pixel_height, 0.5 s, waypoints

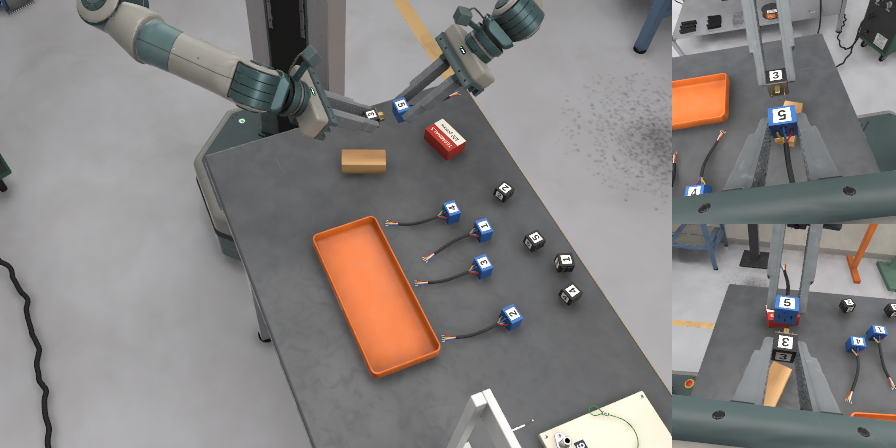R 57 1022 894, 74 62 27, 32 3 -95, 27. L 132 1024 922, -71 66 -23, -33 -3 94, 31. Camera 1181, 0 84 54, 100 0 0

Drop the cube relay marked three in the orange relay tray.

R345134173499522499473 L405107157500500500490
